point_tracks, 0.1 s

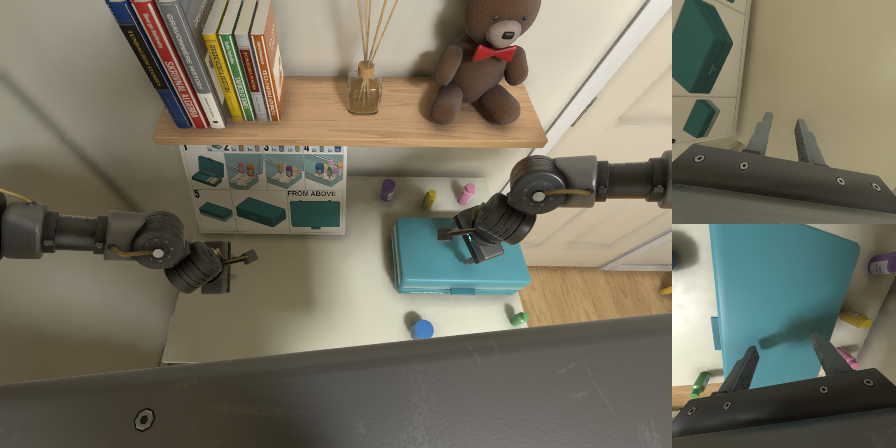R 300 49 762, 0 28 96, -34 -90 26, 74. L -259 107 783, 0 14 99, 3 99 -14, 32. Base. Head -6 60. Camera 1619, 0 -50 -87
0: (481.9, 230.6, 0.647)
1: (468.6, 261.6, 0.750)
2: (451.1, 225.8, 0.774)
10: (211.4, 266.3, 0.664)
11: (230.0, 277.2, 0.779)
12: (230.4, 255.9, 0.786)
base: (0.000, 0.000, 0.000)
head: (-0.101, 1.052)

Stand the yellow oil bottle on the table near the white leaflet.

0: (479.8, 226.7, 0.653)
1: (463.3, 257.3, 0.758)
2: (452.4, 220.0, 0.780)
10: (211.3, 266.3, 0.664)
11: (229.9, 277.2, 0.779)
12: (230.3, 255.8, 0.787)
